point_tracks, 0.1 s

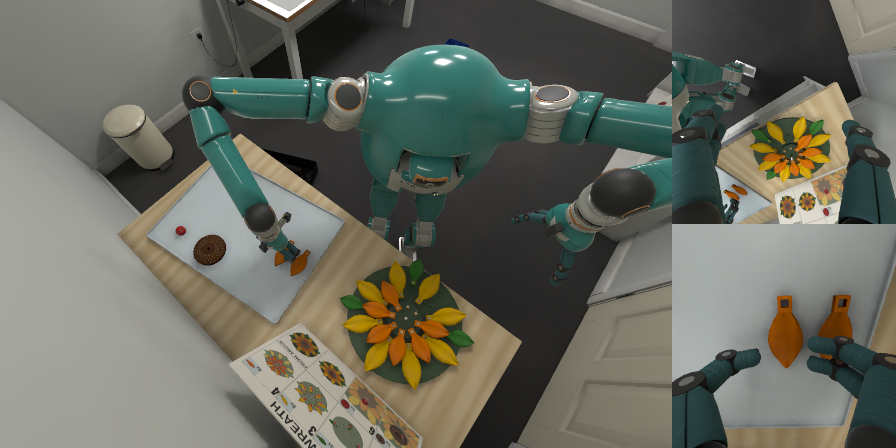R -171 85 960, 5 43 90, 86 44 -25, 46, tips 0 -32 130, 12 31 131, -12 31 131. L 439 53 674, 6 42 90, 24 87 -42, 126, tips 0 75 145, 12 -74 147, -12 -74 147. Base. Camera 1711, -5 -43 -90
0: (270.5, 235.1, 0.852)
1: (271.1, 245.5, 0.969)
2: (288.4, 255.2, 0.952)
3: (0.000, -0.032, 0.130)
4: (0.012, 0.031, 0.131)
5: (-0.012, 0.031, 0.131)
10: (571.8, 223.9, 0.566)
11: (554.9, 279.0, 0.643)
12: (520.3, 218.1, 0.705)
13: (0.000, 0.075, 0.145)
14: (0.012, -0.074, 0.147)
15: (-0.012, -0.074, 0.147)
base: (0.000, 0.000, 0.000)

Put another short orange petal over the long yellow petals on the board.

0: (271.0, 235.8, 0.854)
1: (271.6, 245.9, 0.971)
2: (288.8, 255.6, 0.954)
